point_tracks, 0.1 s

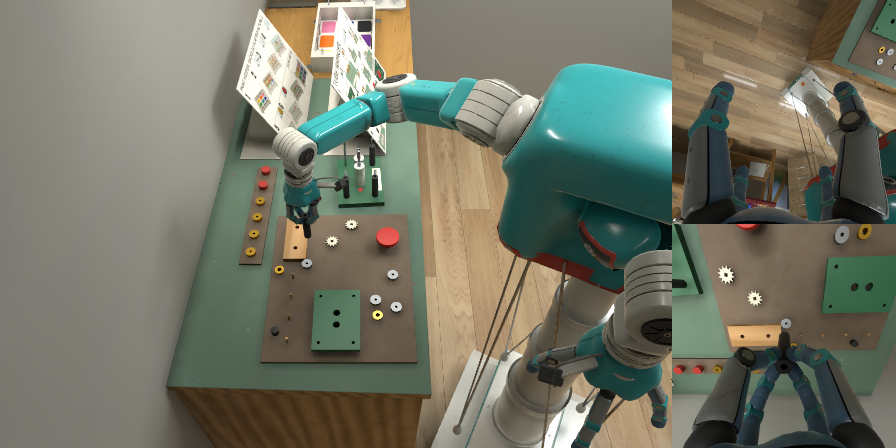R -71 -18 1266, 5 63 78, -74 54 -39, 12, tips 0 -13 123, 13 0 123, 0 13 124, -13 0 123. L 313 204 662, 6 63 77, -87 -34 35, 126, tips 0 73 123, 73 0 123, 0 -73 123, -73 0 123. Base. Camera 1165, -6 -63 -77
0: (298.8, 179.7, 1.173)
1: (309.4, 211.8, 1.272)
2: (299.0, 219.1, 1.260)
3: (0.000, -0.013, 0.123)
4: (0.013, 0.000, 0.123)
5: (0.000, 0.013, 0.124)
6: (-0.013, 0.000, 0.123)
10: (628.1, 345.4, 0.570)
11: (532.9, 364.9, 0.688)
12: (657.9, 418.8, 0.637)
13: (0.000, 0.073, 0.123)
14: (0.073, 0.000, 0.123)
15: (0.000, -0.073, 0.123)
16: (-0.073, 0.000, 0.123)
base: (0.000, 0.000, 0.000)

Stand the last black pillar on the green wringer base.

0: (304.9, 159.2, 1.198)
1: (313.5, 193.4, 1.295)
2: (306.9, 197.6, 1.287)
3: (0.000, -0.003, 0.118)
4: (-0.002, 0.000, 0.115)
5: (0.000, -0.003, 0.115)
6: (0.000, 0.000, 0.116)
10: (628.2, 345.5, 0.570)
11: (532.8, 365.1, 0.688)
12: (657.9, 419.1, 0.637)
